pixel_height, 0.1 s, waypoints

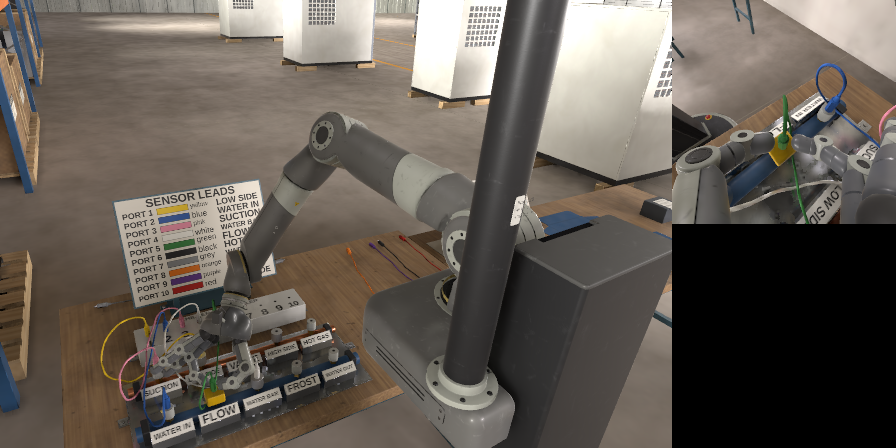R -246 804 778, -16 66 -73, -98 -1 21, 19, tips 0 -23 158, 30 125 157, 0 19 160, -30 124 157. Base. Camera 898, 1 45 89, 100 -3 0

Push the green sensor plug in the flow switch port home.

R211385095503500500499t500501500i500499500m500500500r500500500 B500500500
